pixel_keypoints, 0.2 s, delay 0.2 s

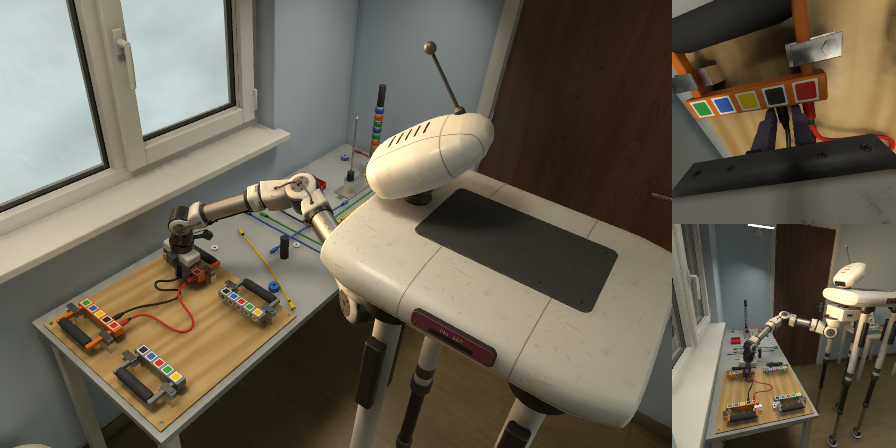R -470 156 1590, -18 74 65, 78 51 -37, 21. Base. Camera 1155, 7 -80 -60

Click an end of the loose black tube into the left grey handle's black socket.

R350520488344556490356569488 B500500500
